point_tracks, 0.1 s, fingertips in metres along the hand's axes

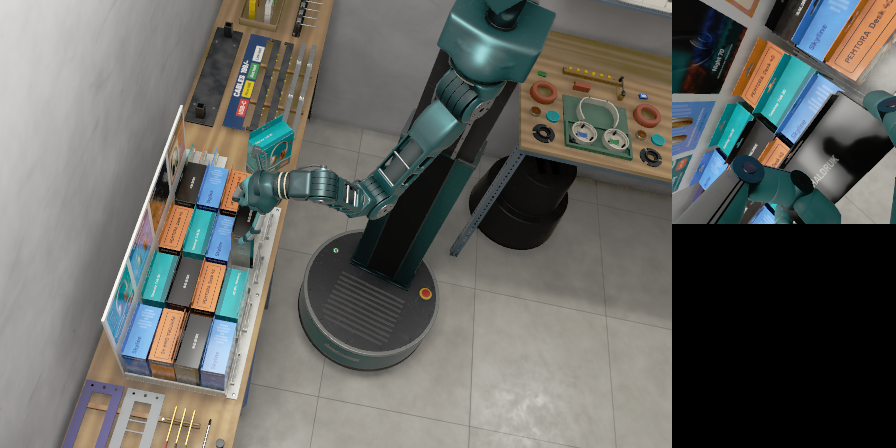R -232 -37 1508, -65 32 69, 75 44 49, 106, tips 0 27 100, 68 40 152, -68 39 153. Base. Camera 1594, 15 -50 -85
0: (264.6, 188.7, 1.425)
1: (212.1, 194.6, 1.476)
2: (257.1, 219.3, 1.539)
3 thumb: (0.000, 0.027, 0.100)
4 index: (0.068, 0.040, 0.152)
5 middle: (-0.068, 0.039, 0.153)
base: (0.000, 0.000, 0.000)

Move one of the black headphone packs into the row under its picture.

0: (263.3, 200.3, 1.465)
1: (214.9, 207.2, 1.521)
2: (253.6, 228.1, 1.576)
4 index: (0.060, 0.035, 0.155)
5 middle: (-0.060, 0.035, 0.155)
